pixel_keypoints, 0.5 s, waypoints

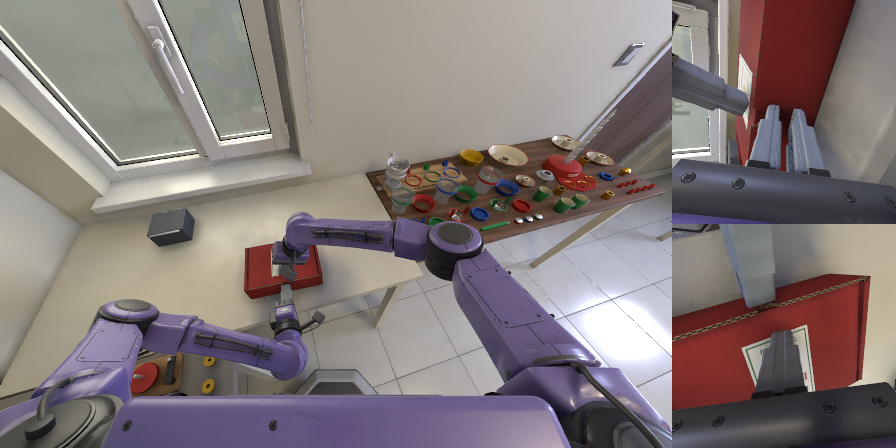R -169 143 702, -40 62 67, -89 -9 -45, 0. L -155 210 701, -21 -51 83, 8 84 54, 13. Base. Head 0 52. Camera 727, 0 -62 -78

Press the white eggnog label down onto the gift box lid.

R460530470453563473446563472 L445661460447611463446603470 B500500500 E500500
